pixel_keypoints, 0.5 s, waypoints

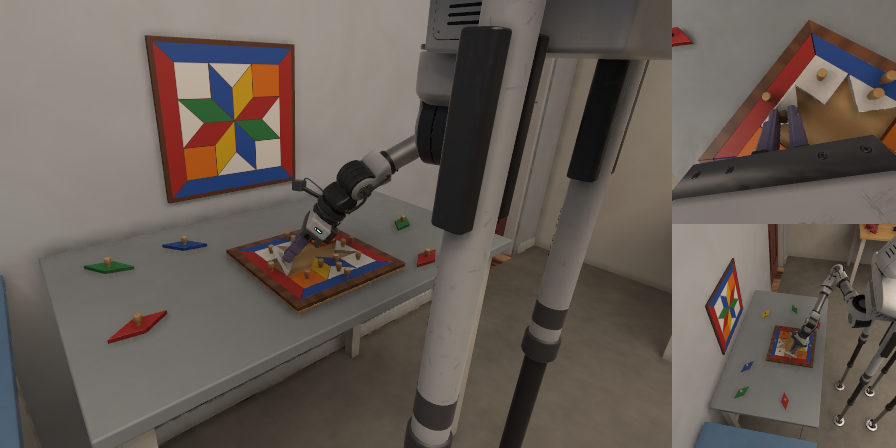R -103 67 880, -65 70 30, 3 -37 93, 12. Base. Camera 449, 3 -92 -38

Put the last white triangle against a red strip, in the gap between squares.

R486495501451554508453548495 B500500500
